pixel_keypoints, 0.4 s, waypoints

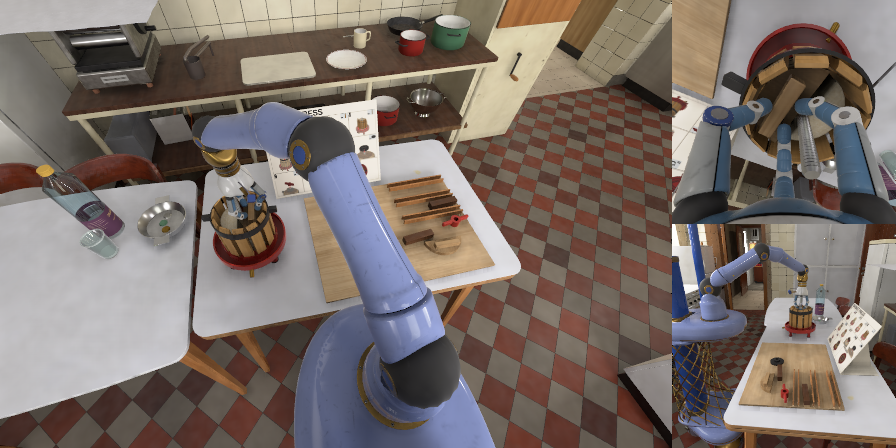R -251 -46 812, 6 58 81, -98 18 -5, 31, tips 0 -24 146, 20 12 146, -20 12 147. Base. Head -13 54. Camera 833, 0 -58 -81

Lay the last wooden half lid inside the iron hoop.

R389389398415441410398445411t500500500i500500500m500500500
